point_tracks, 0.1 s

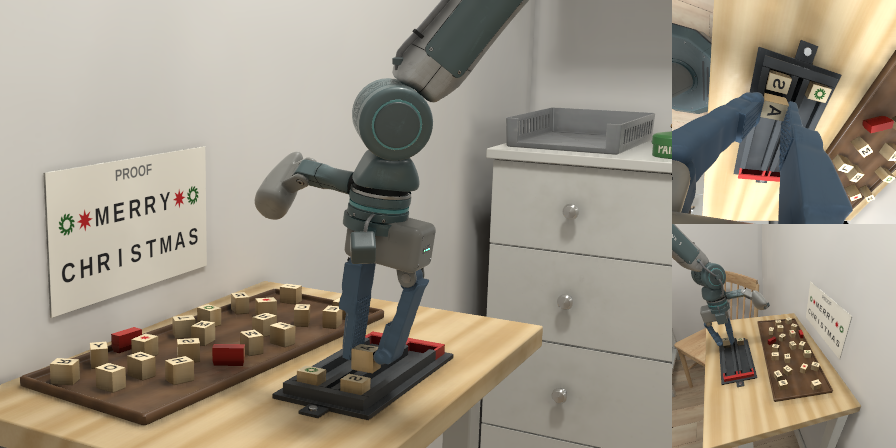R 25 131 1063, -13 96 26, -87 -23 44, 24. Camera 394, 1 -98 -20
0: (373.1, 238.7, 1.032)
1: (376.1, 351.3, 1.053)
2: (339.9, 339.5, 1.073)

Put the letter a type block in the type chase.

0: (372.5, 251.2, 1.036)
1: (371.7, 361.9, 1.059)
2: (343.0, 352.4, 1.074)
